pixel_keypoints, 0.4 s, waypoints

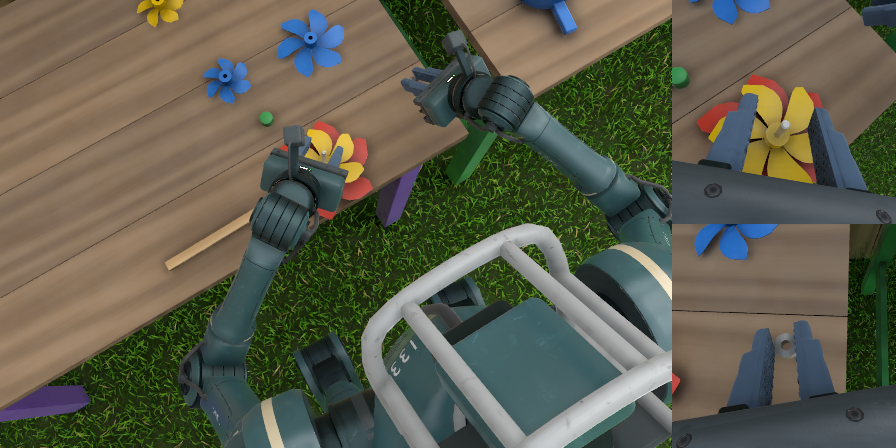R 127 -233 1129, -51 -32 80, 69 -70 16, 17. L -22 -111 1054, 24 -52 82, 95 31 -8, 40. Base. Camera 1119, 0 -22 -98

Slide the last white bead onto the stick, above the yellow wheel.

R613312429553308434561294432 L426399501464350502426338500 B500500500
